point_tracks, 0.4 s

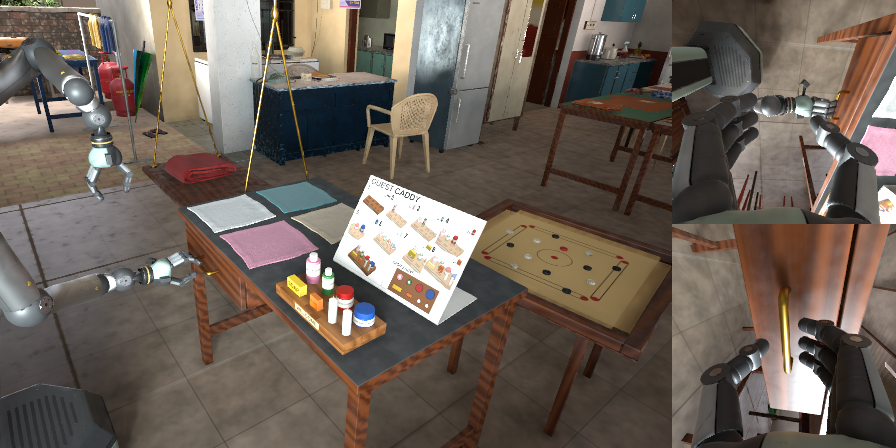R -503 154 1588, 77 -10 63, 16 -93 -34, 34, tips 0 -27 145, 23 25 147, 0 25 146, -23 25 147. L -706 -106 1422, -3 89 45, 80 -25 55, 60, tips 0 40 145, 23 -38 147, 0 -38 146, -23 -38 147. Base. Camera 1565, 4 -89 -45
0: (157.9, 272.2, 1.512)
1: (192.0, 273.3, 1.597)
2: (192.9, 259.7, 1.579)
3: (0.000, -0.027, 0.145)
4: (0.023, 0.025, 0.147)
5: (0.000, 0.025, 0.146)
6: (-0.023, 0.025, 0.147)
10: (103.9, 152.9, 1.368)
11: (124.9, 186.9, 1.444)
12: (97.7, 192.2, 1.400)
13: (0.000, 0.040, 0.145)
14: (0.023, -0.038, 0.147)
15: (0.000, -0.038, 0.146)
16: (-0.023, -0.038, 0.147)
base: (0.000, 0.000, 0.000)

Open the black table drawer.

0: (166.8, 270.1, 1.529)
1: (200.1, 271.3, 1.614)
2: (201.0, 257.8, 1.596)
3: (0.000, -0.026, 0.145)
10: (103.8, 152.9, 1.368)
11: (124.9, 186.9, 1.444)
12: (97.6, 192.2, 1.399)
14: (0.023, -0.038, 0.146)
15: (0.000, -0.037, 0.146)
16: (-0.023, -0.038, 0.146)
